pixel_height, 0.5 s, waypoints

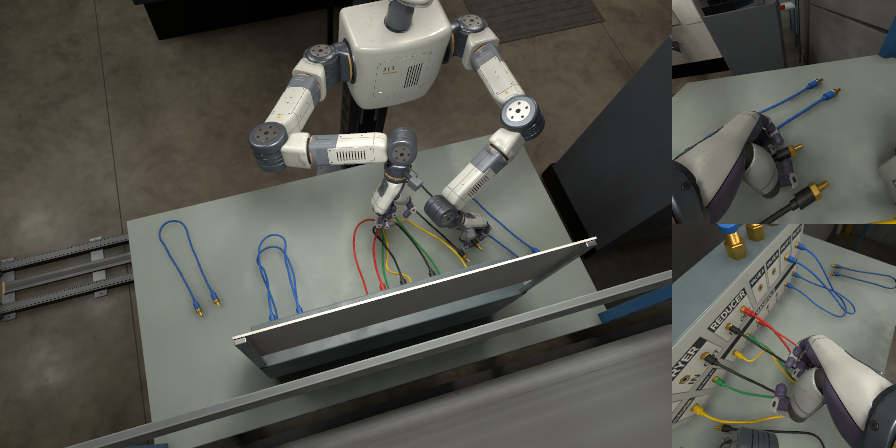R 197 1136 493, 53 81 -25, -82 41 -41, 15, tips 17 26 107, 17 68 108, 6 43 74, -10 41 66, -21 39 60. L 460 1354 514, 24 89 -39, -85 0 -53, 14, tips 18 -27 106, 17 -67 107, 6 -44 74, -10 -40 66, -21 -39 60. Base. Camera 1350, 2 92 39, 100 -2 0

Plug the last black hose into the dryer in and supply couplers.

R400220214500500499501t500500500i500500500m500500500r500500500l499500500 L475243000500500501493t499495501i500504501m500500500r500500500l500500500 B500499500
